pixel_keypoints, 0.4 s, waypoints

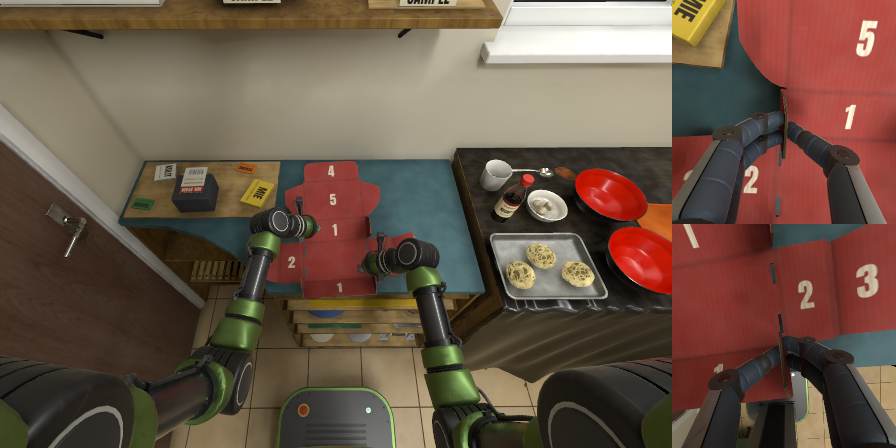R 112 135 918, 0 28 96, 100 -1 1, 0, tips 0 -8 144, 12 5 145, -12 7 146. L -100 17 983, -5 7 100, 100 -1 5, 0, tips 0 8 144, 12 -7 146, -12 -6 145. Base. Head 0 57. Camera 906, 0 -54 -84

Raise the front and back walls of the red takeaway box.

R541540522533562510540562510t500521488i500482491m500479489 L466522495471512495464513495t500478487i500519490m500516493 B500500500
